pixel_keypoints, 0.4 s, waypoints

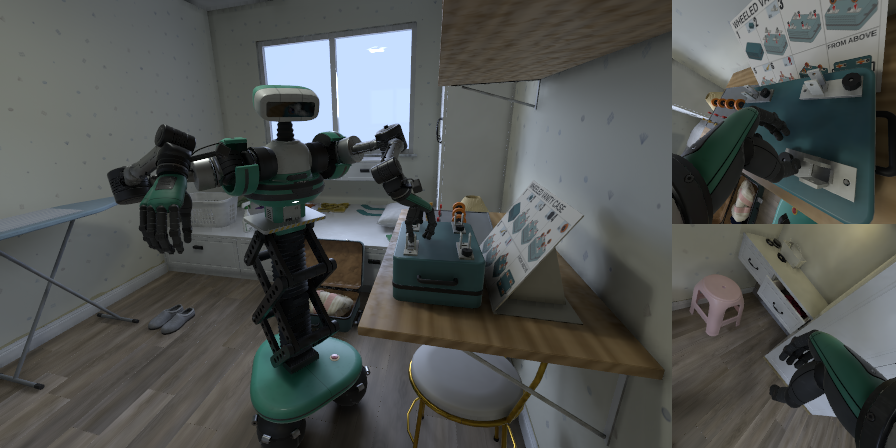R -313 37 654, 5 95 30, 7 30 -95, 42, tips 15 18 125, 21 75 125, 4 76 125, -12 76 122, -28 78 109. L 239 34 926, 3 95 31, -91 15 -39, 41, tips 20 -20 125, 24 -75 126, 7 -75 126, -10 -40 66, -22 -39 60. Base. Camera 1336, -4 -95 -30

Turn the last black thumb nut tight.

R334438501352517505339534496t500500499i500500500m500500500r500500500l500500500 L578454504567519503586513506t495502500i500501500m500500500l500500500 B500500500
